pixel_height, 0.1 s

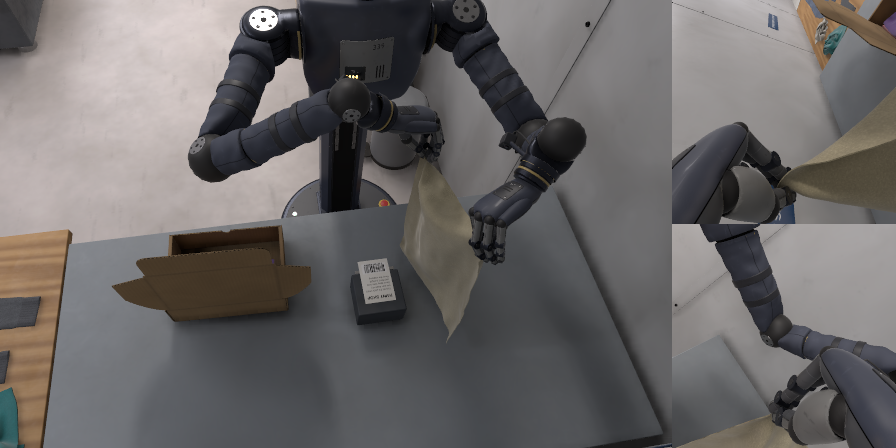R 195 767 606, 36 91 -20, 88 -26 40, 0, tips 13 43 124, 21 48 125, 7 51 128, -13 47 122, -28 49 109. L 280 754 375, 0 82 -58, 93 21 30, 0, tips 12 -40 124, 21 -47 125, 5 -50 125, -12 -47 121, -28 -49 110. Base. Camera 1196, 2 87 49, 100 -3 0

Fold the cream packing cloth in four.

R421148430511498504500t507532483i497481491m497486493r500501500l500500500 L479253432506502506500t508466482i497519491m500510495r500500500l500500500 B500500500
